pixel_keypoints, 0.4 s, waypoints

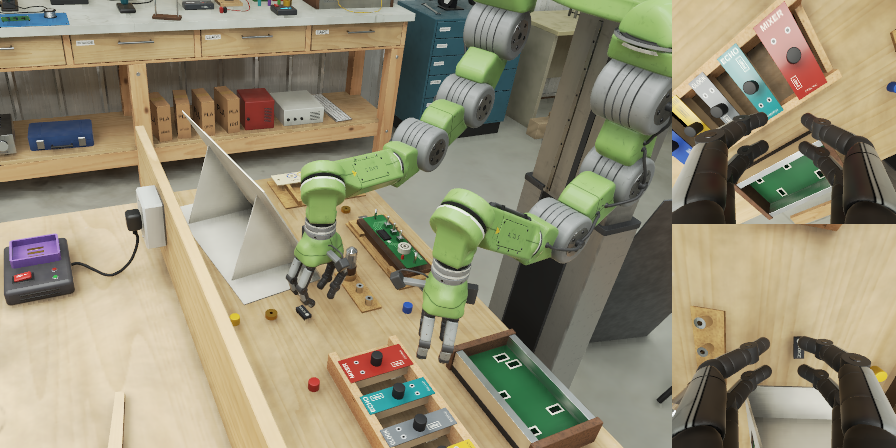R -40 138 1213, -6 83 55, -81 28 -51, 30, tips 18 -23 146, 18 24 146, -18 24 146, -18 -23 146. L 166 204 1021, -8 84 54, 19 -52 83, 36, tips 18 26 147, 18 -26 146, -18 -26 146, -18 26 146. Base. Camera 837, 8 -84 -54

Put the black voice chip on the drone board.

R473538496479605495461616496t500501500i500498500m500498499r500501500 L608595500596658502595695498t500500500i500500500m500500500r500500500 B500500500
